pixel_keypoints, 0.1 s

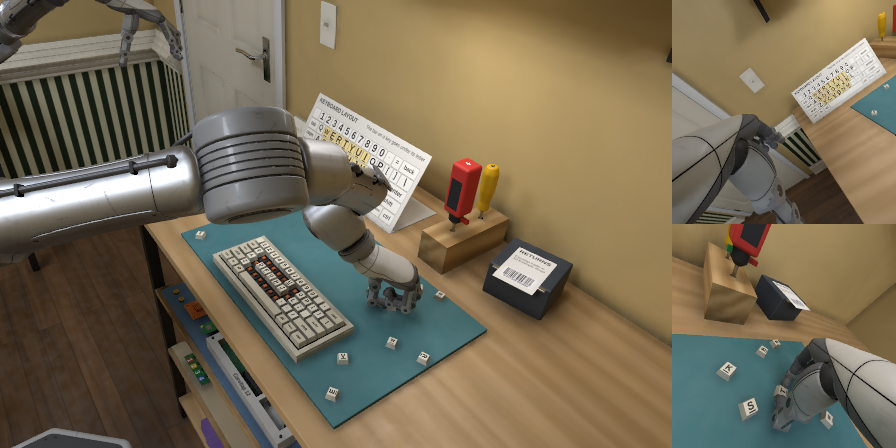R 102 152 936, 1 82 58, 99 9 -14, 3, tips 17 37 122, 19 65 125, 7 47 80, -11 44 71. L -415 -374 1146, -5 81 58, -80 32 -51, 104, tips 9 10 133, 25 -112 135, 7 -113 135, -11 -113 131. Base. Camera 675, 5 -81 -58

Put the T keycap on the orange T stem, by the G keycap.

R558544498550619498559621499t500501500i500499499m500500499r500500499 L306166500288257500342245500 B500500500
